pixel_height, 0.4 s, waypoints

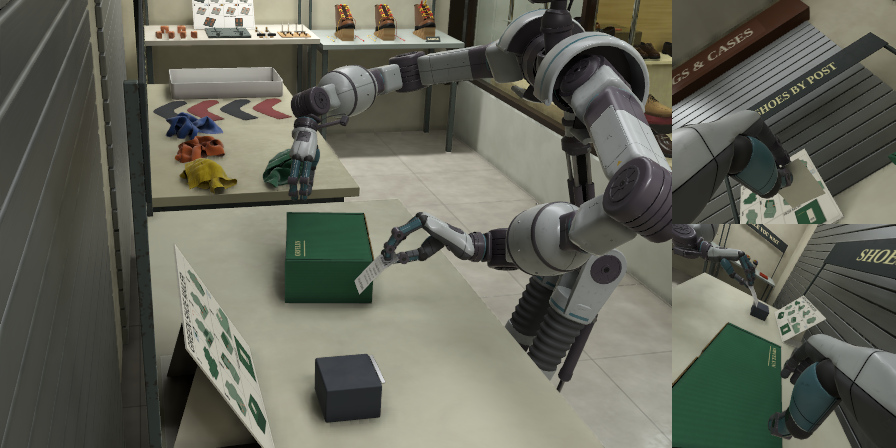R -65 742 2049, -3 99 -15, -21 -15 -97, 62, tips 21 17 154, 30 99 154, 6 99 154. L 139 721 1609, -86 50 -13, 49 87 8, 0, tips 22 -47 152, 30 -63 154, 6 -65 153. Base. Camera 945, 1 38 93, 100 -3 0

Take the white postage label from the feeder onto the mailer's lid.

R303191202500500500501t500500499i500500500m500500500 L380226226501506500500t500493498i500504498m500502499
